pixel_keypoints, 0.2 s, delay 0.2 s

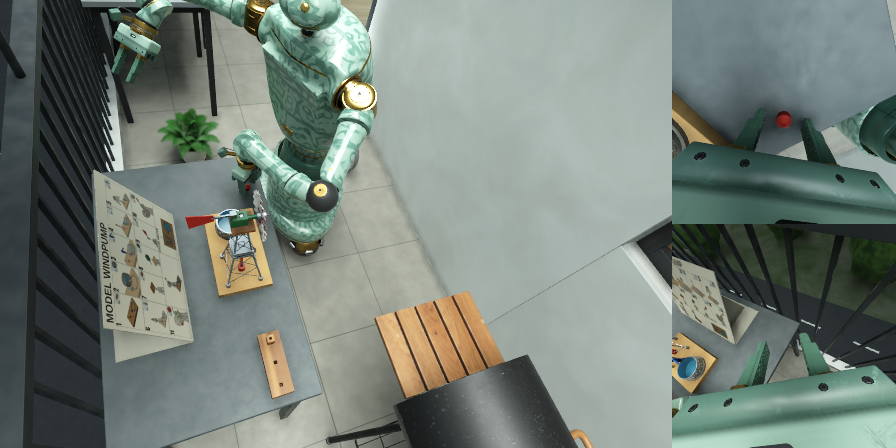R -600 -424 1114, -51 84 20, -83 -54 14, 43. L -306 -133 1364, -19 52 83, 46 -70 55, 51. Base. Camera 1144, 20 -52 -83

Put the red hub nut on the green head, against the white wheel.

R306216500 L411408500413439490409444510 B500500500
